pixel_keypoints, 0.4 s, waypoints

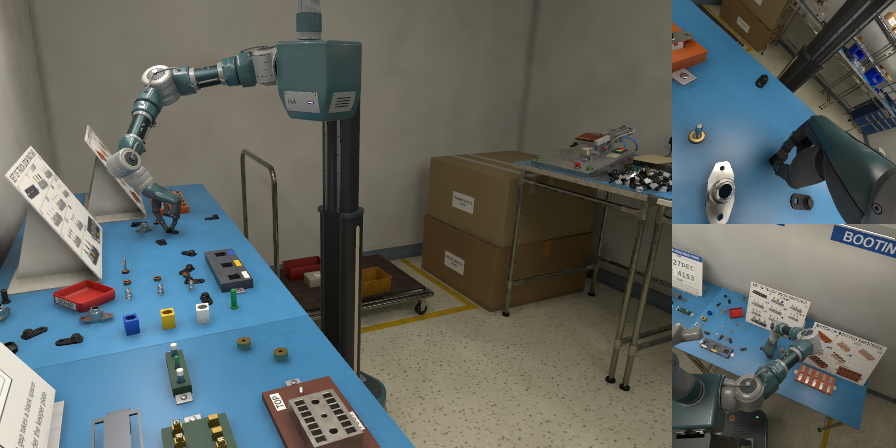R -497 5 1504, 1 97 26, 92 -11 38, 0, tips 16 36 124, 17 56 125, 7 45 62, -10 43 56, -22 41 51. Base. Camera 1389, 1 -95 -30

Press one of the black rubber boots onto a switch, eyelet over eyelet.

R328444501330504500337503500t502510496i501491496m500500500r500499501l501500500 B500500500
